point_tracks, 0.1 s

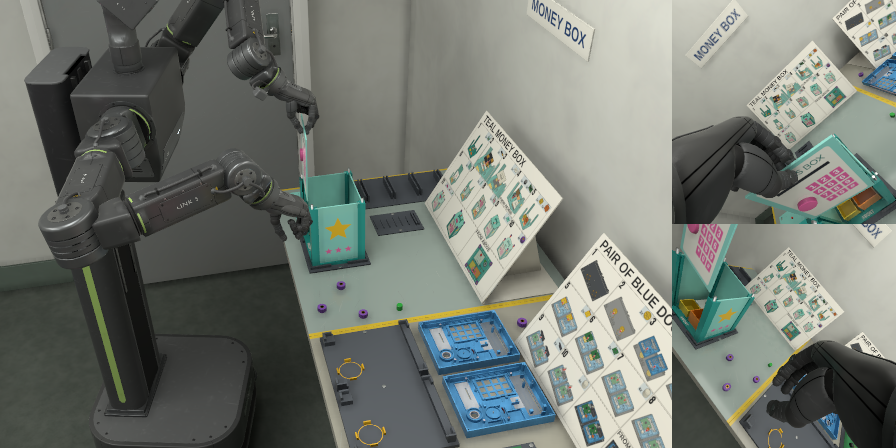R -90 20 1421, 2 82 57, 90 -26 35, 15, tips 13 25 104, 20 53 106, 5 53 105, -9 34 56, -18 33 50. L -71 -213 1607, 8 81 58, -97 19 -12, 0, tips 12 -33 104, 20 -43 105, 5 -45 105, -8 -36 47, -18 -35 42. Base. Camera 1092, -2 -82 -58
0: (286.2, 181.2, 1.352)
1: (281.3, 235.4, 1.415)
2: (297.7, 230.7, 1.427)
3: (0.013, 0.025, 0.104)
4: (0.020, 0.053, 0.106)
5: (0.005, 0.053, 0.105)
6: (-0.009, 0.034, 0.056)
7: (-0.018, 0.033, 0.050)
10: (297.2, 77.7, 1.537)
11: (298.9, 128.3, 1.606)
12: (307.7, 126.8, 1.609)
13: (0.012, -0.033, 0.104)
14: (0.020, -0.043, 0.105)
15: (0.005, -0.045, 0.105)
16: (-0.008, -0.036, 0.047)
17: (-0.018, -0.035, 0.042)
base: (0.000, 0.000, 0.000)

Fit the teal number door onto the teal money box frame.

0: (286.2, 181.3, 1.352)
1: (281.2, 235.6, 1.415)
2: (297.8, 230.8, 1.427)
10: (296.9, 77.9, 1.537)
11: (298.8, 128.5, 1.606)
12: (307.6, 126.8, 1.609)
13: (0.014, -0.044, 0.099)
14: (0.018, -0.037, 0.103)
15: (0.005, -0.041, 0.103)
16: (-0.008, -0.035, 0.048)
